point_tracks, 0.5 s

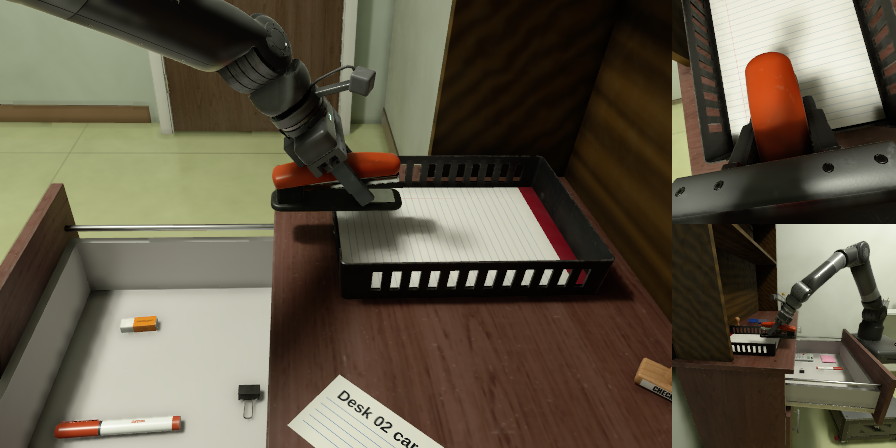R 34 -53 758, 58 63 52, 7 60 -80, 42. Camera 720, 4 -80 -60
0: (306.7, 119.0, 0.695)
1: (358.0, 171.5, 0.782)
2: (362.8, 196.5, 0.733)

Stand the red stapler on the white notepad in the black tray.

0: (402.4, 129.5, 0.700)
1: (443.4, 181.7, 0.784)
2: (452.5, 203.4, 0.742)
